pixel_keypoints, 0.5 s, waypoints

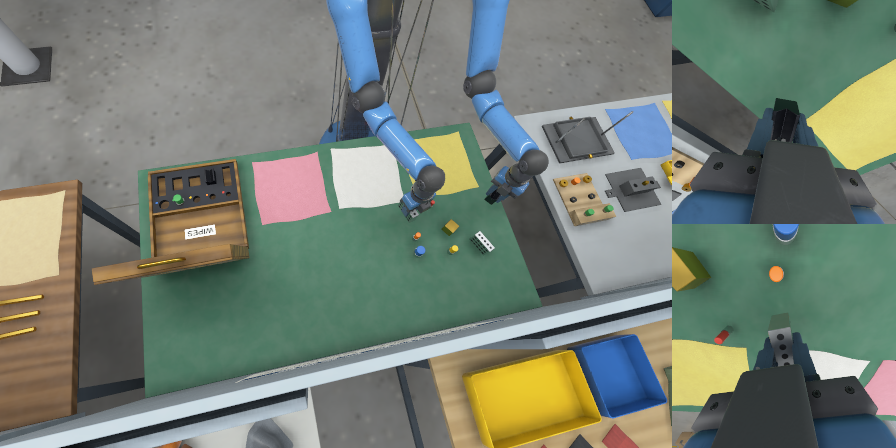R 251 -50 1187, -7 34 94, -87 44 -23, 25. L 559 -103 1224, -7 34 94, -76 -63 17, 32. Base. Camera 1166, 7 -34 -94

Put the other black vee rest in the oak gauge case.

R588409508579434504575436510 L668402505647427501652428509 B500500500
